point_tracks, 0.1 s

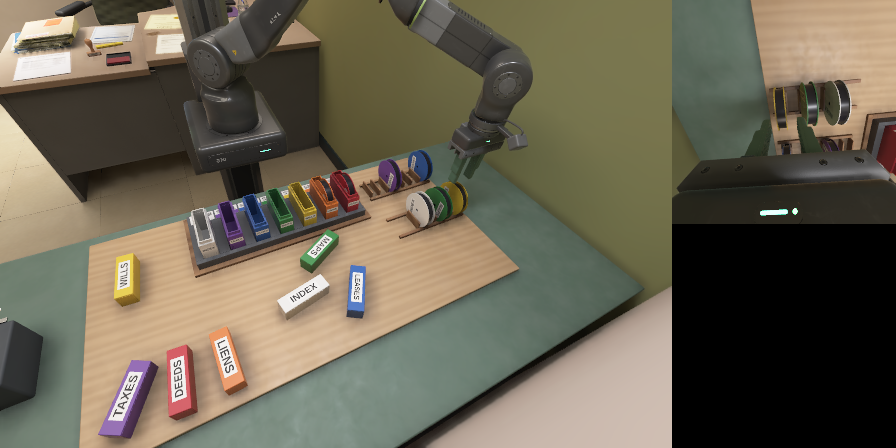R 296 -116 716, -6 66 75, -91 28 -32, 36. Base. Camera 575, 4 -66 -75
0: (481.7, 128.3, 0.626)
1: (469.6, 171.1, 0.724)
2: (451.0, 176.6, 0.707)
base: (0.000, 0.000, 0.000)

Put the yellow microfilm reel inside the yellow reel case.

0: (482.2, 131.6, 0.631)
1: (470.3, 173.7, 0.730)
2: (451.9, 179.2, 0.712)
